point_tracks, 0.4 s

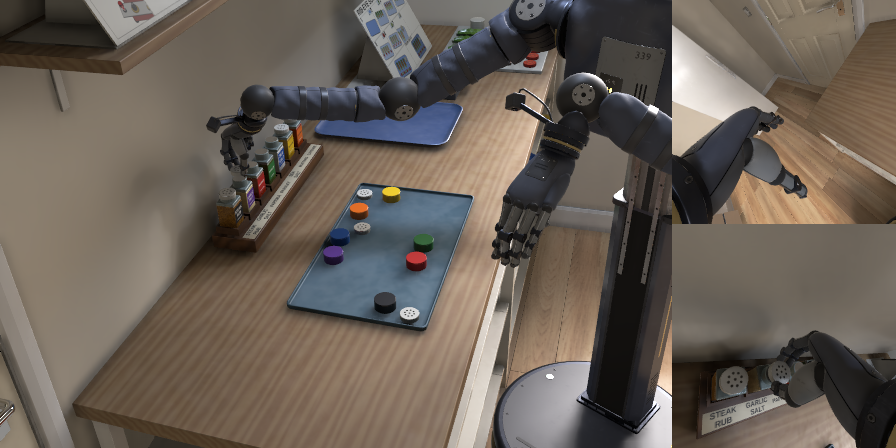R -227 -132 1812, 6 84 54, -59 -41 70, 30, tips 15 26 124, 24 71 125, 6 70 124, -10 43 56, -22 42 51. L 285 19 1182, 7 84 54, 71 -42 56, 96, tips 15 12 123, 21 -106 124, 4 -106 125, -13 -107 122, -28 -104 102. Base. Camera 1882, -7 -84 -54
0: (230.9, 120.0, 1.747)
1: (243.3, 170.5, 1.794)
2: (232.7, 163.0, 1.829)
3: (0.015, 0.026, 0.124)
4: (0.024, 0.071, 0.125)
5: (0.006, 0.070, 0.124)
6: (-0.010, 0.043, 0.056)
7: (-0.022, 0.042, 0.051)
10: (527.2, 166.7, 1.116)
11: (543.2, 219.7, 1.214)
12: (499.1, 252.4, 1.149)
13: (0.015, 0.012, 0.123)
14: (0.021, -0.106, 0.124)
15: (0.004, -0.106, 0.125)
16: (-0.013, -0.107, 0.122)
17: (-0.028, -0.104, 0.102)
base: (0.000, 0.000, 0.000)

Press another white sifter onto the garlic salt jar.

0: (230.6, 121.2, 1.749)
1: (241.3, 170.5, 1.801)
2: (233.7, 165.1, 1.826)
3: (0.021, 0.067, 0.104)
4: (0.021, 0.047, 0.117)
5: (0.005, 0.049, 0.116)
7: (-0.021, 0.042, 0.051)
10: (527.3, 166.8, 1.116)
11: (543.3, 219.7, 1.214)
12: (499.2, 252.5, 1.149)
